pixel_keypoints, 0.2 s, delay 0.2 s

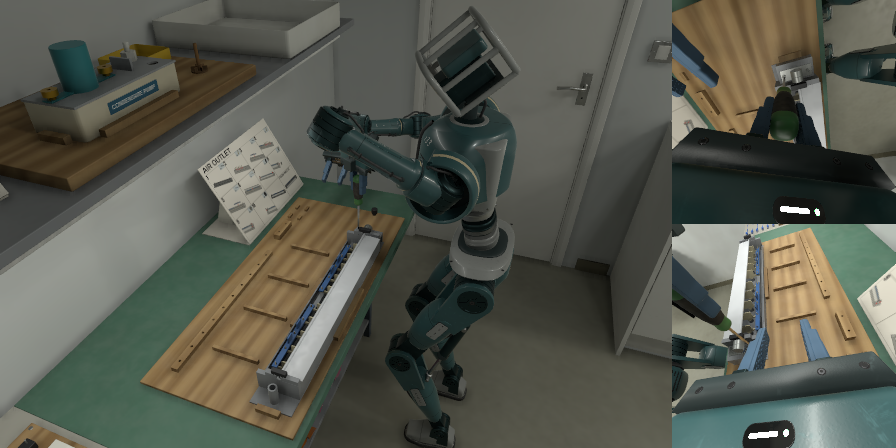R -12 -145 1608, -31 88 -36, -93 -19 32, 44. L 69 -111 1512, 3 81 58, 64 43 -63, 29. Base. Camera 1828, -3 -82 -58

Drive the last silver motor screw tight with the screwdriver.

R506388500 L520396503521449507521445497 B500500500
